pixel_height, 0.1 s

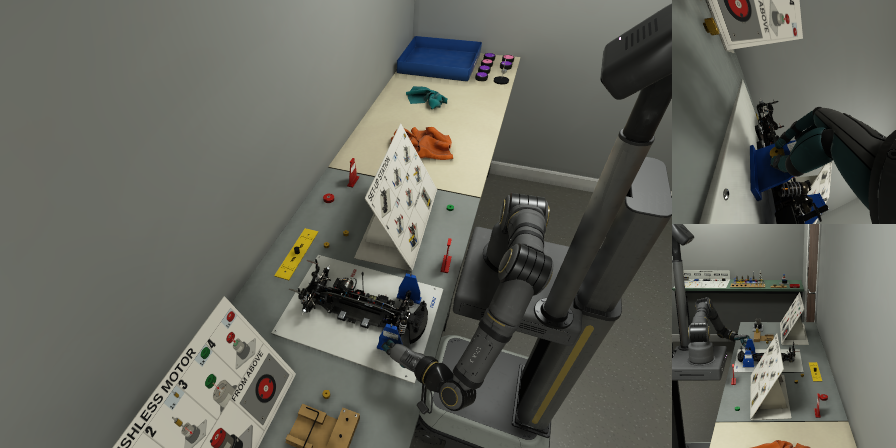R 78 1018 614, -25 66 71, -73 -61 30, 3, tips 8 28 104, 15 49 104, 6 38 53. Base. Camera 1066, -4 68 73, 100 6 0

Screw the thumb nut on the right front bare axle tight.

R390345047501502500497t505510497i499495498m500500501 B500500500
